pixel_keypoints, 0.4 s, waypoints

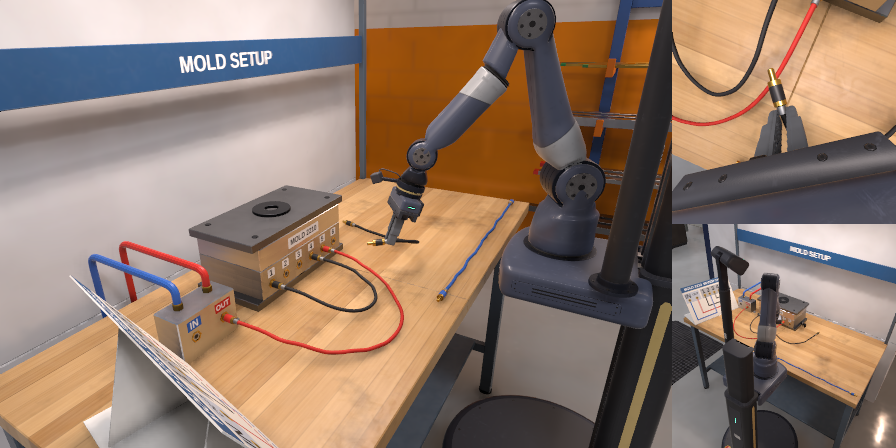R 137 37 1131, -29 89 33, -12 -38 92, 9. Base. Camera 588, -3 -92 -39

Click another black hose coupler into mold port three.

R553464471536530485536525478 B500500500
